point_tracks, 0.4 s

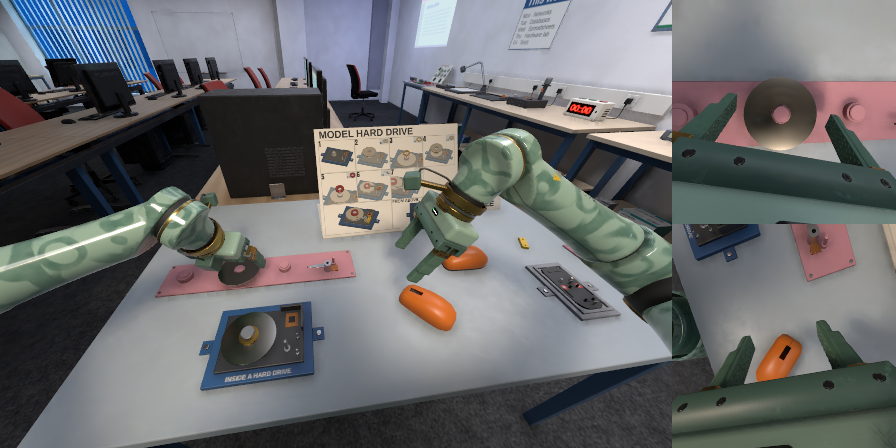R 138 65 426, -42 73 55, -3 -61 79, 75. L -229 85 517, 4 45 89, 100 6 -8, 107. Base. Camera 429, 0 -79 -61
0: (451.5, 209.3, 0.361)
1: (415.2, 277.3, 0.389)
2: (400.9, 240.5, 0.464)
10: (207.1, 240.2, 0.410)
11: (262.5, 261.9, 0.512)
12: (209.6, 258.1, 0.522)
base: (0.000, 0.000, 0.000)

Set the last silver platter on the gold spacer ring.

0: (451.5, 209.2, 0.361)
1: (415.2, 277.2, 0.389)
2: (400.9, 240.5, 0.464)
10: (210.3, 247.8, 0.421)
11: (263.9, 267.6, 0.523)
12: (212.1, 263.7, 0.533)
